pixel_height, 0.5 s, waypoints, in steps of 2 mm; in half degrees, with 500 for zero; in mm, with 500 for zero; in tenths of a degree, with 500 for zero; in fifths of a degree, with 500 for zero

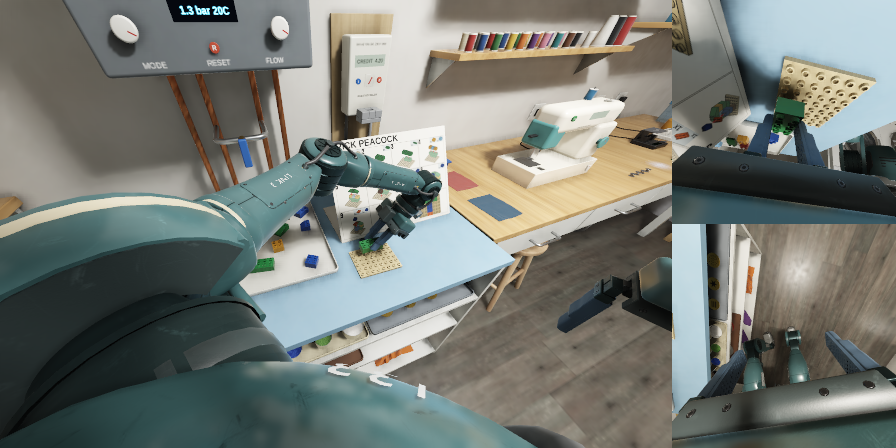R 348 291 91, 0 100 0, 73 0 -68, 110. L 104 471 447, -58 79 -18, 30 0 -95, 30. Base. Head 43 42. Camera 1299, 0 67 74, 100 0 0

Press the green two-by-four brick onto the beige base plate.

R632356504 L371243408500499500470 B500500500 E499500
